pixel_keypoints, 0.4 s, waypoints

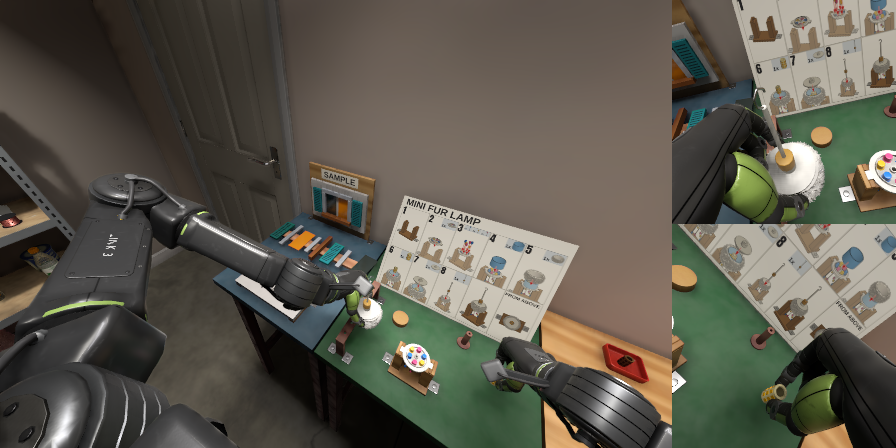R 327 303 470, 0 80 60, 33 -57 75, 4, tips 15 32 125, 16 59 126, 7 44 66, -10 41 59, -21 40 53. L 67 194 539, 38 82 43, -38 57 -73, 32, tips 15 -13 124, 15 -77 125, 6 -44 64, -10 -42 57, -21 -41 52. Base. Camera 634, 0 -79 -61

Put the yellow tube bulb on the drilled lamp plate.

R640645517620701517618687509t501506499i501494499m500500500r500500500l501500500 L509567501526634512530615491t500493499i501507499m500500500r499500500l500500500 B500500500
